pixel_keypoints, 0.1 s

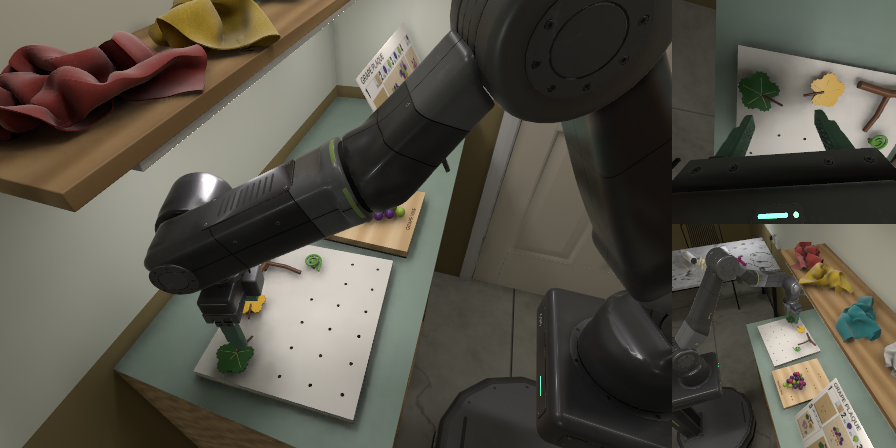R -144 148 575, 7 72 69, 4 -69 72, 75. Base. Camera 583, -6 -72 -69

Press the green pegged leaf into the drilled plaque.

R370601474387713476401629479 B500500500
